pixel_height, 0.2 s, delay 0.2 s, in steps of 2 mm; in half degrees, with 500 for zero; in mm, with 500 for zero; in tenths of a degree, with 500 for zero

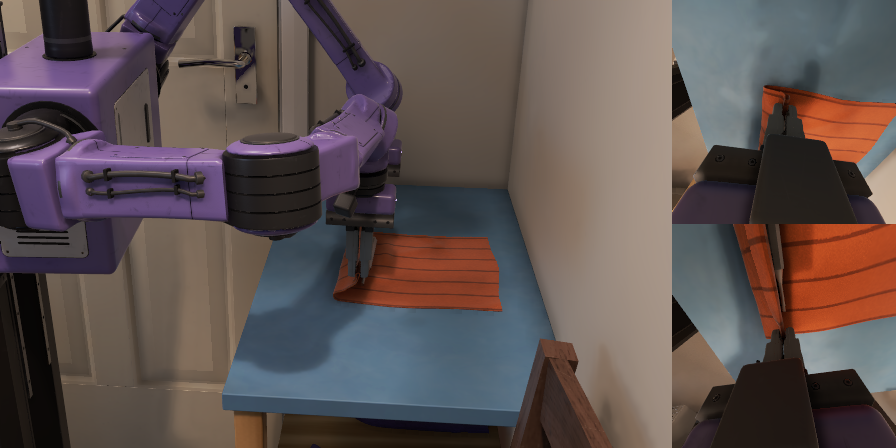R 42 545 1065, -1 100 0, 100 1 -10, 7. L 66 546 1269, 0 100 0, 99 1 -11, 8. Base. Camera 1377, 1 41 91, 100 -2 0

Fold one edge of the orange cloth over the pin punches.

R364272410500500499501 L374216410500500500501 B500500500
